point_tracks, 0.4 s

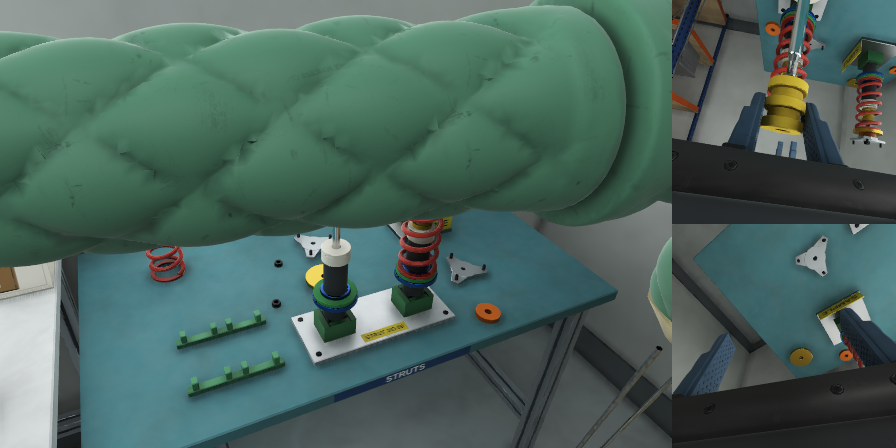R 400 -210 983, -2 83 55, -100 2 -6, 106. L 2 -90 801, 66 48 58, -31 -53 79, 37. Camera 744, 2 -83 -55
0: (551.6, 55.6, 0.917)
1: (566.7, 117.0, 0.987)
2: (505.1, 117.5, 0.980)
10: (282.4, 123.2, 0.731)
11: (330.8, 159.7, 0.823)
12: (341.8, 175.0, 0.778)

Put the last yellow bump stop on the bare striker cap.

0: (551.3, 55.9, 0.918)
1: (566.4, 117.1, 0.988)
2: (504.8, 117.6, 0.981)
10: (282.7, 129.1, 0.737)
11: (331.7, 166.0, 0.825)
12: (340.8, 178.9, 0.787)
